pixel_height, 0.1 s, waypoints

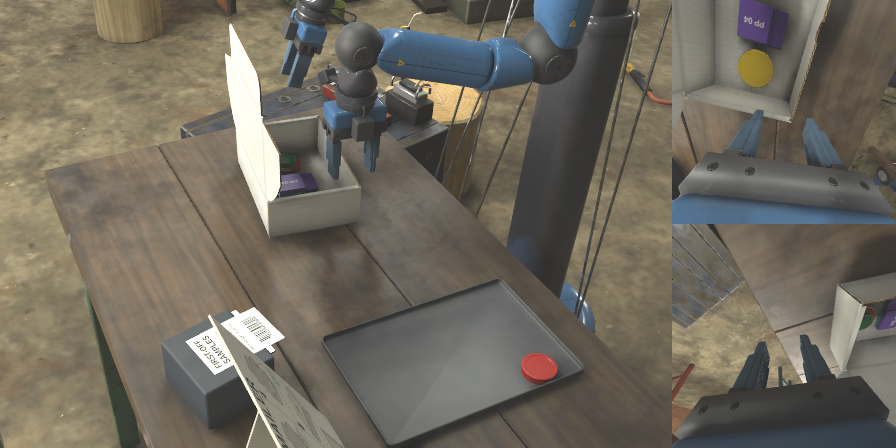R -68 790 1499, -30 95 -9, 29 0 -96, 44. L 49 787 1169, -1 100 0, 93 1 37, 56. Base. Camera 904, 2 62 79, 100 -3 0

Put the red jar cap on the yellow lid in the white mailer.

R291074114500500500500 L376185115499497499500 B500500500
